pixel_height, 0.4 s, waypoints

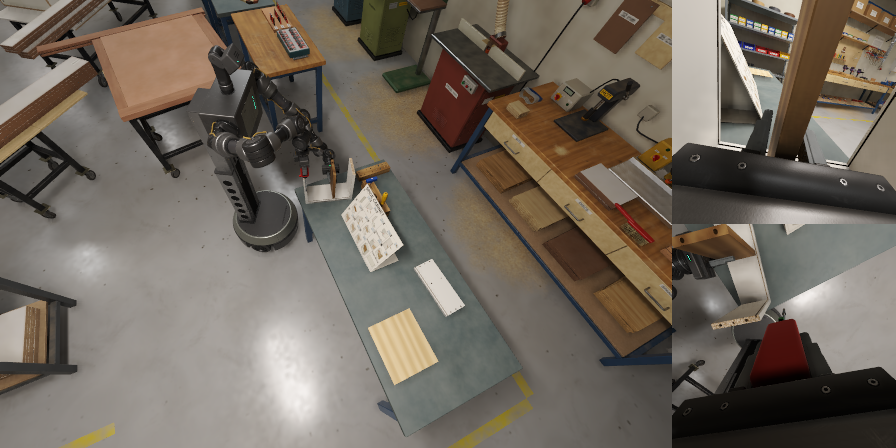R -123 1142 938, -1 100 0, 18 0 -98, 42. L 31 1448 1098, 14 0 -99, -99 0 -14, 30. Base. Camera 1575, 3 88 48, 100 -4 0

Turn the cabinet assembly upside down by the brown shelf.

R303168434500500500490 L332181128500500501494 B500500500
